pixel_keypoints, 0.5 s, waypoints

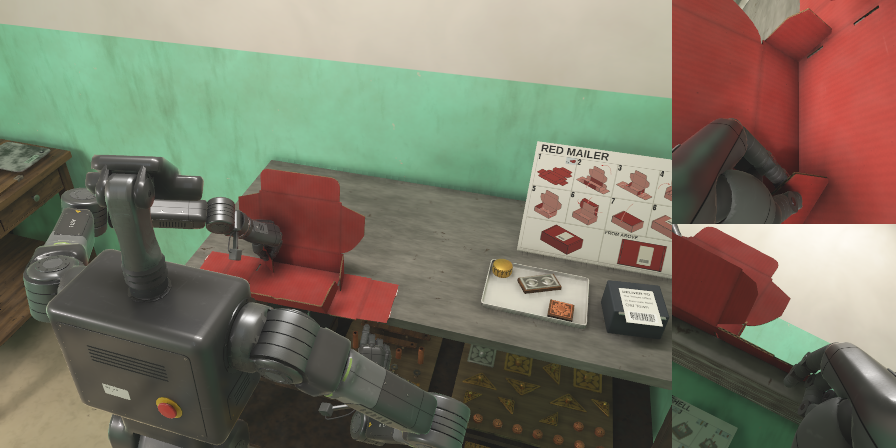R 73 297 1535, 2 -26 97, 7 -96 -26, 48, tips 16 4 124, 15 90 125, 6 44 74, -10 40 66, -21 39 60. L -179 86 1656, -4 57 82, -97 17 -16, 0, tips 17 -40 124, 17 -51 125, 6 -45 62, -10 -43 56, -22 -42 50. Base. Camera 1944, -3 -80 -60

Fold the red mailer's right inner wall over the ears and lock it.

R532680491528673492532630493t499500500i500501501m500500500r500500500l500500499 L431514504429553502436551503t503463478i508537476m500500500r500500500l500500501 B500500500
